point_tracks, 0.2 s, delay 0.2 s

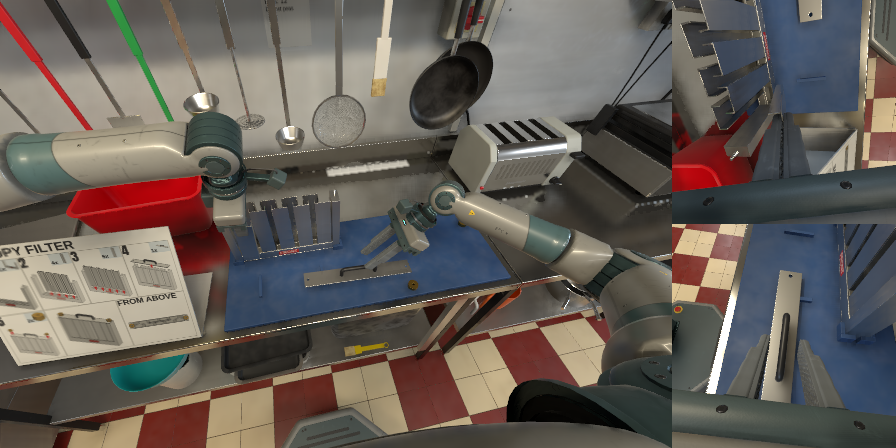R 89 93 734, -62 59 52, -17 -74 65, 36. L -211 13 601, -16 47 87, 18 88 -45, 1. Base. Head -12 49. Camera 709, 0 -66 -75
0: (400.1, 231.9, 0.672)
1: (370.0, 265.7, 0.716)
2: (365.0, 248.7, 0.753)
10: (231.8, 199.2, 0.497)
11: (241.2, 232.9, 0.596)
12: (241.0, 224.5, 0.605)
base: (0.000, 0.000, 0.000)
head: (-0.202, 0.851)

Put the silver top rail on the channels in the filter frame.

0: (395.8, 235.4, 0.682)
1: (366.4, 268.5, 0.726)
2: (361.6, 251.6, 0.762)
10: (230.8, 194.2, 0.511)
11: (240.1, 227.8, 0.611)
12: (239.9, 220.1, 0.620)
head: (-0.199, 0.851)
